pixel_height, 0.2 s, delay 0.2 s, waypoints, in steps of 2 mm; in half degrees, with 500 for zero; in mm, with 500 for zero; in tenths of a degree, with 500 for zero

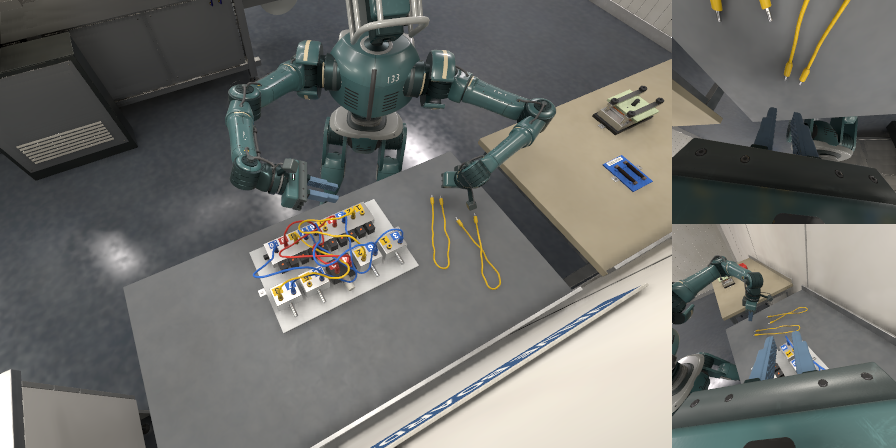R 1 690 482, 91 40 3, 4 -1 -100, 23. L 404 950 703, 0 88 48, -100 0 1, 21. Base. Camera 1955, 1 87 50, 100 -1 0

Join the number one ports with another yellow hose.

R331192632500500500500 L445193471508501500500 B500500500
